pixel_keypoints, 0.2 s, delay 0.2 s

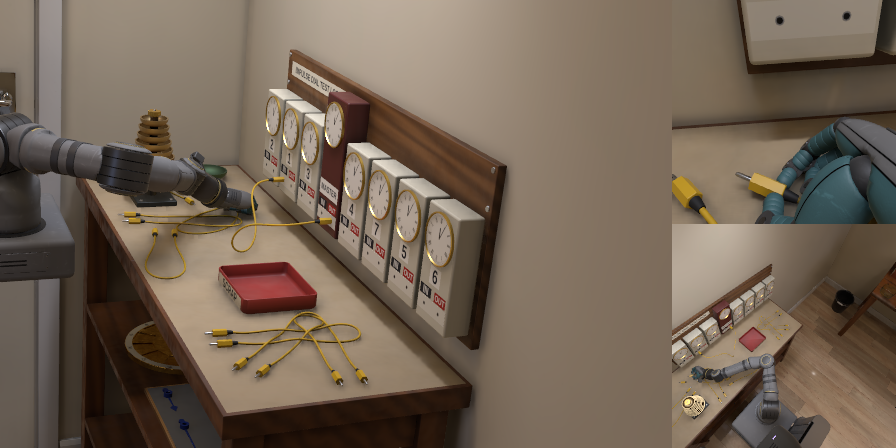R -214 -28 2337, -6 38 92, 100 9 3, 2, tips 16 27 91, 16 45 91, 5 37 55. Base. Camera 760, 9 -94 -33

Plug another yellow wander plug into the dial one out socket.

R402418496402454495409457495t501521486i504481485m500501497 B500500500
